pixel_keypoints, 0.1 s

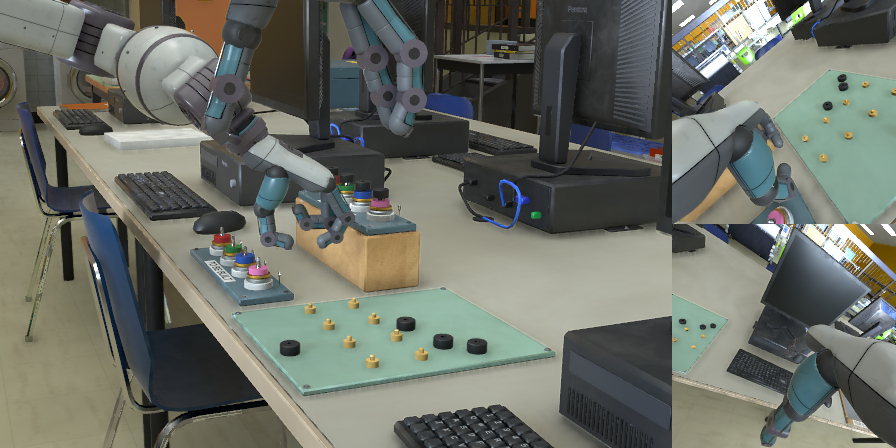R -22 -89 749, -1 97 23, 98 -4 19, 119, tips 21 -14 152, 30 130 154, 6 130 155. L -44 35 1364, 4 97 24, -99 8 -14, 17, tips 24 -32 133, 26 -85 135, 9 -55 92. Base. Camera 428, 1 -97 -23

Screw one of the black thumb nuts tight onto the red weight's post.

R471116500383331500555328500 L495423474485549474514546475t500500500i500500500m500500501 B500500500
